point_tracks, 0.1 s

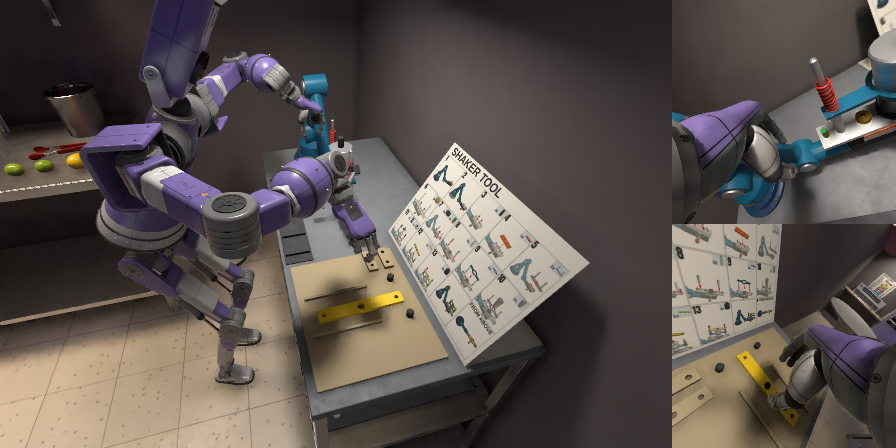R 62 63 866, 1 75 66, 61 51 -60, 52, tips 15 14 124, 23 81 125, 6 80 125, -10 40 66. L -84 -332 1223, 1 76 65, -91 28 -31, 22, tips 15 -21 124, 15 -72 126, 6 -43 74, -10 -40 66. Base. Camera 796, -1 -76 -65
0: (360.9, 211.1, 0.787)
1: (350.2, 239.9, 0.888)
2: (368.6, 255.6, 0.844)
3: (0.015, 0.014, 0.124)
4: (0.023, 0.081, 0.125)
5: (0.006, 0.080, 0.125)
6: (-0.010, 0.040, 0.066)
10: (309.8, 97.8, 1.145)
11: (306.3, 132.2, 1.217)
12: (317.1, 129.9, 1.230)
13: (0.015, -0.021, 0.124)
14: (0.015, -0.072, 0.126)
15: (0.006, -0.043, 0.074)
16: (-0.010, -0.040, 0.066)
base: (0.000, 0.000, 0.000)

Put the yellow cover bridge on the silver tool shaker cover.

0: (362.0, 233.0, 0.798)
1: (353.1, 258.2, 0.901)
2: (367.7, 276.5, 0.853)
3: (0.015, 0.015, 0.124)
5: (0.006, 0.081, 0.125)
10: (309.8, 97.9, 1.145)
11: (306.3, 132.3, 1.217)
12: (317.2, 130.0, 1.230)
15: (0.006, -0.044, 0.073)
16: (-0.010, -0.041, 0.066)
